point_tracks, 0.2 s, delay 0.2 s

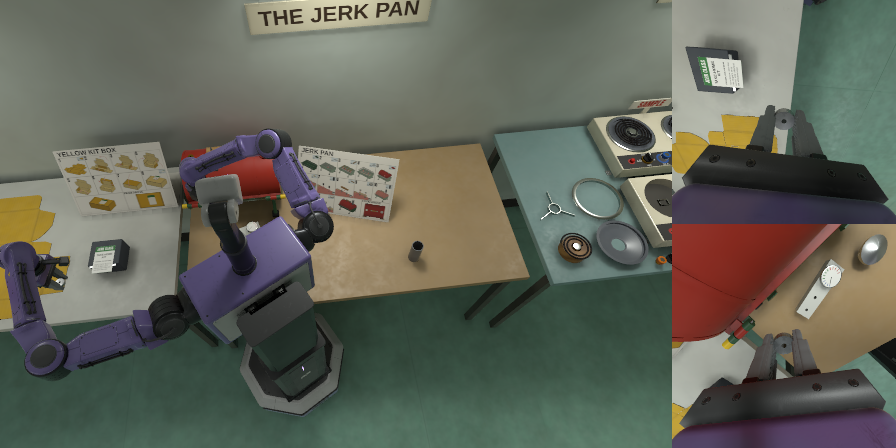R -499 -84 1587, 0 49 87, 91 35 -19, 25. L -908 192 1340, 0 48 87, 1 87 -48, 27. Base. Camera 1591, 0 -48 -88
0: (197.9, 183.9, 1.482)
1: (202.0, 199.5, 1.591)
2: (211.9, 203.5, 1.582)
10: (35.1, 267.0, 1.235)
11: (56.5, 288.1, 1.328)
12: (61.0, 274.6, 1.351)
base: (0.000, 0.000, 0.000)

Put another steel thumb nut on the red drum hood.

0: (204.2, 152.0, 1.454)
1: (211.5, 170.4, 1.563)
2: (214.7, 173.4, 1.556)
10: (35.1, 267.0, 1.234)
11: (57.7, 284.2, 1.334)
12: (59.7, 278.4, 1.344)
